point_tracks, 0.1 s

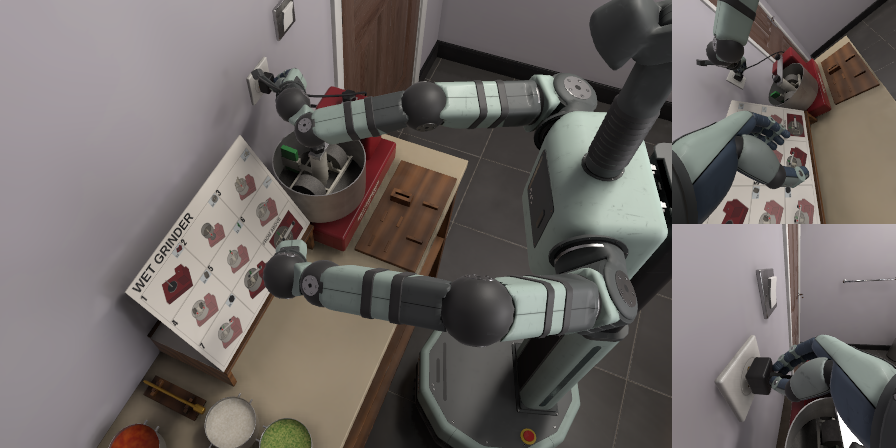R -142 -326 1321, -61 -6 79, 60 -68 42, 6, tips 11 32 103, 18 50 104, 6 50 105, -8 34 51. L -68 93 1064, 2 55 84, 8 83 -55, 45, tips 12 -11 104, 18 -68 106, 3 -68 105, -10 -69 102. Base. Camera 2085, -4 -55 -83
0: (303.3, 75.9, 1.227)
1: (270.8, 86.7, 1.316)
2: (277.9, 80.3, 1.327)
3: (0.011, 0.032, 0.103)
4: (0.018, 0.050, 0.104)
5: (0.006, 0.050, 0.105)
6: (-0.008, 0.034, 0.051)
10: (293.9, 239.1, 0.964)
11: (299.9, 287.8, 1.047)
12: (298.4, 257.3, 1.082)
13: (0.012, -0.011, 0.104)
14: (0.018, -0.068, 0.106)
15: (0.003, -0.068, 0.105)
16: (-0.010, -0.069, 0.102)
base: (0.000, 0.000, 0.000)

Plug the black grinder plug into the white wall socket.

0: (296.8, 74.3, 1.233)
1: (265.1, 84.9, 1.323)
2: (270.5, 79.9, 1.331)
3: (0.013, 0.034, 0.103)
4: (0.020, 0.047, 0.104)
5: (0.005, 0.048, 0.104)
6: (-0.008, 0.034, 0.050)
10: (291.5, 238.9, 0.966)
11: (298.0, 287.5, 1.049)
12: (296.6, 257.2, 1.085)
13: (0.013, -0.011, 0.104)
14: (0.018, -0.068, 0.105)
15: (0.004, -0.068, 0.105)
